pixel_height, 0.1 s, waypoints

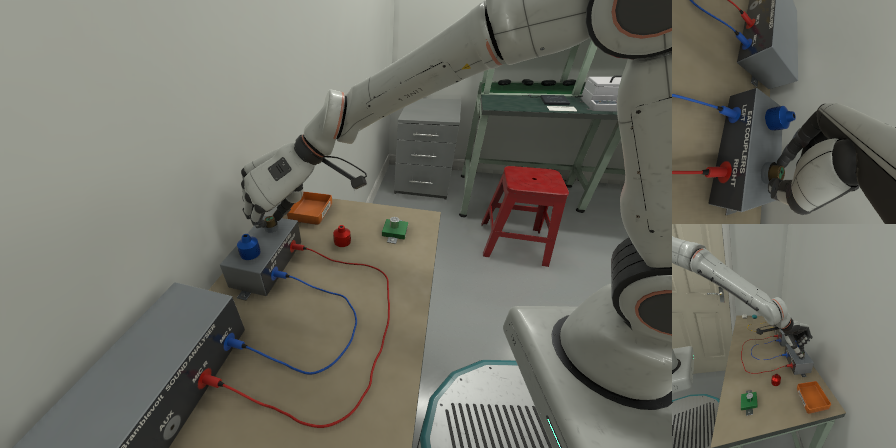R -181 416 601, -33 84 42, -79 0 -62, 7, tips 21 45 176, 22 86 178, 9 62 105, -14 57 93, -30 56 84. Base. Camera 521, -4 59 80, 100 6 0

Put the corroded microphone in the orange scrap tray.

R268211121499500498493t501513496i502488496m500500493r500500494l501501494 B501500500
